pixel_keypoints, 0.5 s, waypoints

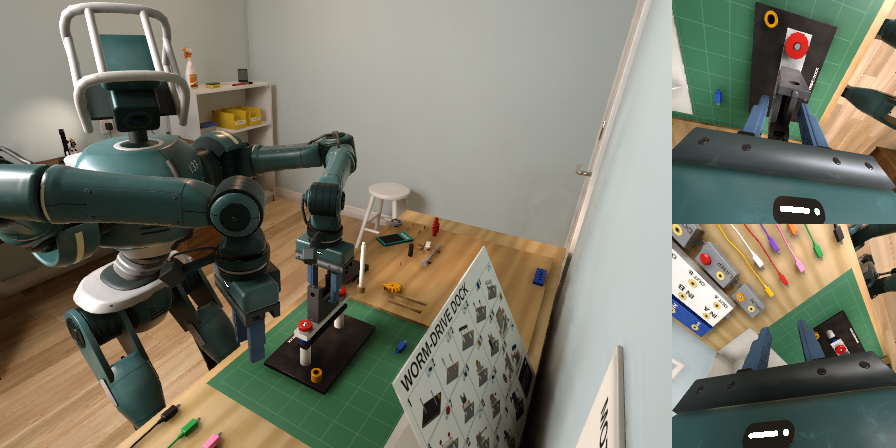R -122 167 576, -3 91 42, -56 -36 74, 38. L -25 142 851, -3 90 43, -86 -24 45, 41. Base. Camera 637, 3 -91 -42

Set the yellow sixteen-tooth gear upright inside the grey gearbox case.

R407566500 L488488471475561473500574473 B500500500
